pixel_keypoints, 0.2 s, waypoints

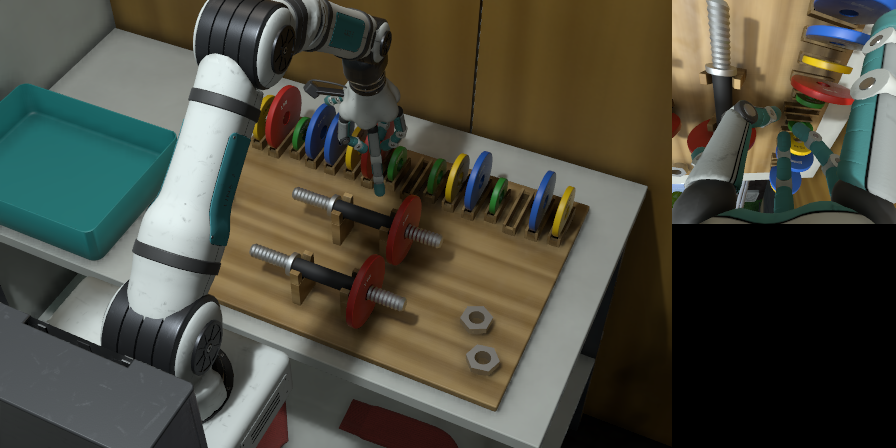R 65 -142 1756, 10 57 82, 92 -36 14, 23, tips 0 -19 147, 113 -36 129, 11 15 146, -11 16 147, -108 -35 133. Base. Camera 1354, -3 -69 -73

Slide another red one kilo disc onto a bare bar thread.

R533273525525339529552342520i500500500m499499499r500500499l496498496 B500500500
